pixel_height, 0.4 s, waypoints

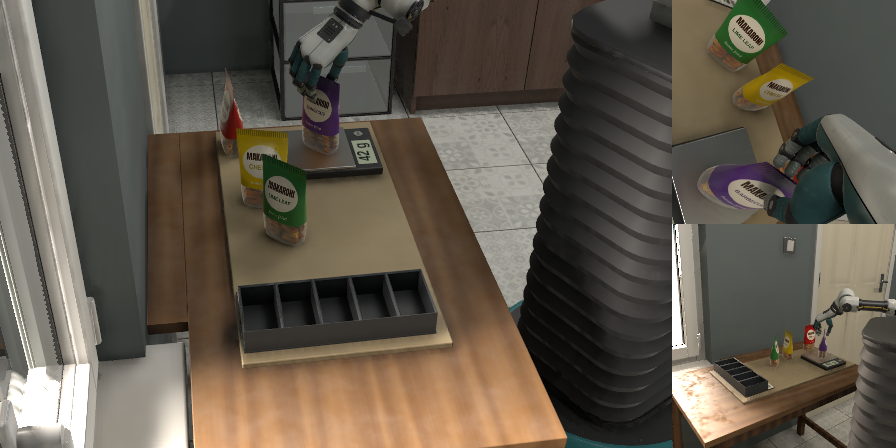R -14 827 1517, -16 97 20, -71 3 -70, 26, tips 15 24 124, 22 67 126, 4 64 125, -12 65 123, -28 66 109. Base. Camera 991, 1 60 80, 100 -2 0

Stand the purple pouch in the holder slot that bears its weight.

R318088164500500500501t500501500i499501500m500504501r500503498l500503499 B500500500
